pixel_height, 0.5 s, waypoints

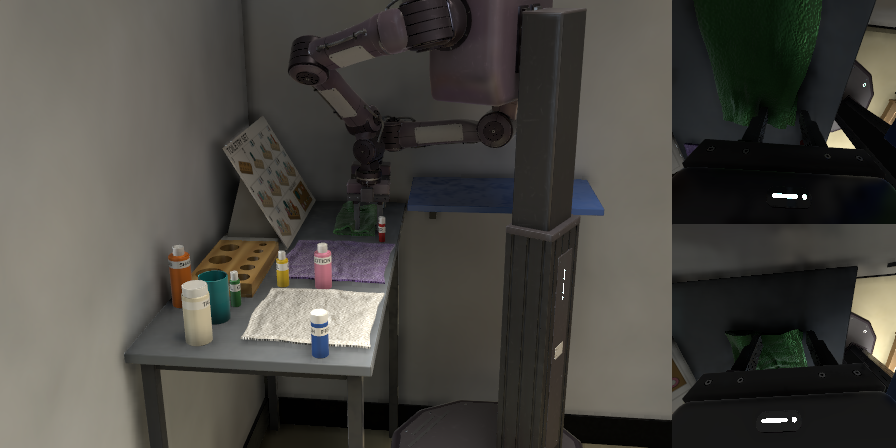R 87 665 2144, -1 100 5, 99 2 -14, 64. L 71 664 1940, -2 100 0, 99 2 -14, 45. Base. Camera 688, -1 32 95, 100 2 0

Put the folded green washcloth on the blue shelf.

R367193049500500497504 L363215050500500498503 B500500500
